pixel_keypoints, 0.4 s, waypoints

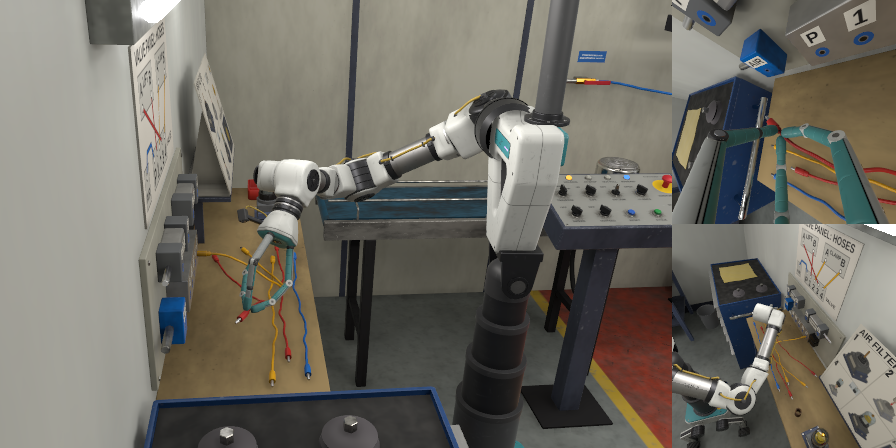R -166 164 1253, -30 89 -34, 23 41 88, 7, tips 0 -17 199, 6 -1 196, -6 -1 196. Base. Camera 1656, 4 -91 -41

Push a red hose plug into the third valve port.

R447510524412579535421588536t500500500i485497494m515497494 B500500500
